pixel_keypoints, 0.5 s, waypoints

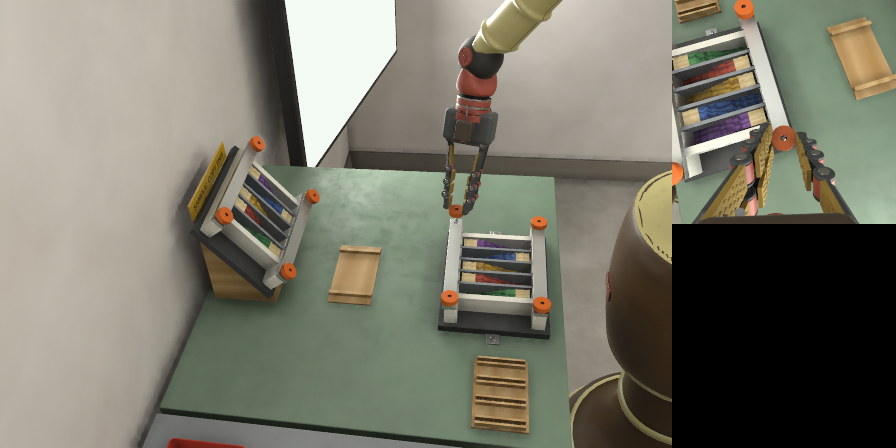R 240 -46 1429, -9 94 34, -90 -22 37, 27. Base. Camera 1022, -8 -76 -65

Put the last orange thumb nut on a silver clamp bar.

R630382505629473506611468504 B500500500
